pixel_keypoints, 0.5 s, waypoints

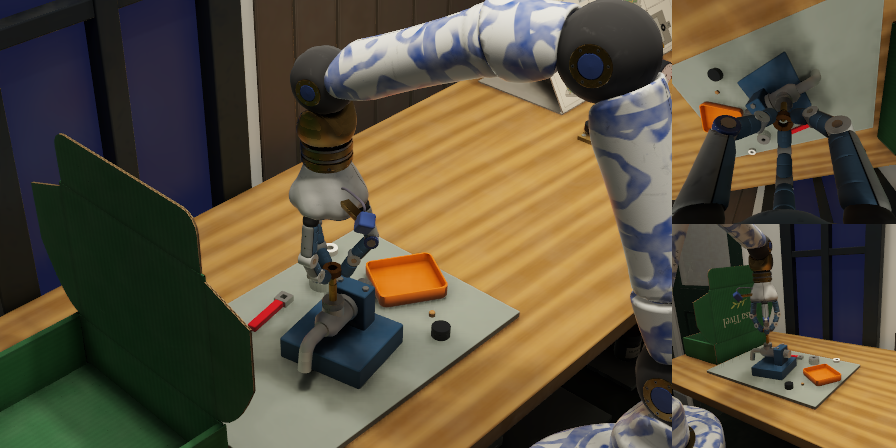R -6 51 1360, 3 83 56, -100 0 5, 16, tips 0 -17 146, 14 8 146, -12 8 145. Base. Camera 957, -1 -83 -56

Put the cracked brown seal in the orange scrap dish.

R509382507527510506494510506t500528482i470481475m528480476
